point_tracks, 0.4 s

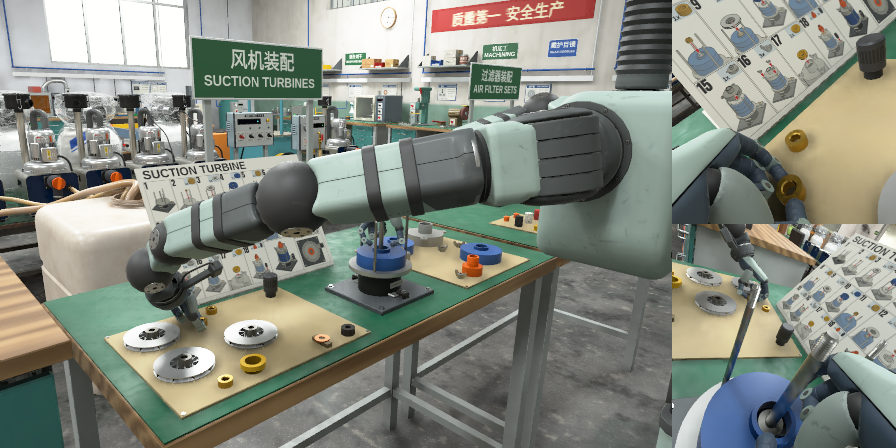R 96 50 1053, -6 99 -16, -100 -5 5, 24, tips 14 15 91, 14 64 92, 5 38 53, -8 36 46. L -248 186 907, 37 83 41, 43 24 -87, 9, tips 14 -23 90, 15 -53 91, 5 -37 62, -8 -34 55. Base. Camera 416, 1 -97 -26
0: (382.6, 191.7, 1.073)
1: (390.3, 247.0, 1.052)
2: (369.8, 245.9, 1.055)
3: (0.014, 0.015, 0.091)
4: (0.014, 0.064, 0.092)
5: (0.005, 0.038, 0.053)
6: (-0.008, 0.036, 0.046)
10: (167.4, 272.3, 0.857)
11: (202.0, 327.3, 0.894)
12: (198.9, 320.6, 0.920)
13: (0.014, -0.023, 0.090)
14: (0.015, -0.053, 0.091)
15: (0.005, -0.037, 0.062)
16: (-0.008, -0.034, 0.055)
base: (0.000, 0.000, 0.000)

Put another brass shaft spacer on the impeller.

0: (385.3, 154.3, 1.053)
1: (393.7, 210.1, 1.032)
2: (370.4, 208.7, 1.036)
3: (0.013, 0.012, 0.091)
4: (0.013, 0.067, 0.092)
5: (0.005, 0.038, 0.058)
6: (-0.008, 0.035, 0.050)
10: (167.4, 272.3, 0.857)
11: (201.5, 326.3, 0.898)
12: (199.3, 321.7, 0.916)
13: (0.016, -0.034, 0.086)
14: (0.017, -0.042, 0.087)
15: (0.005, -0.037, 0.057)
16: (-0.008, -0.034, 0.052)
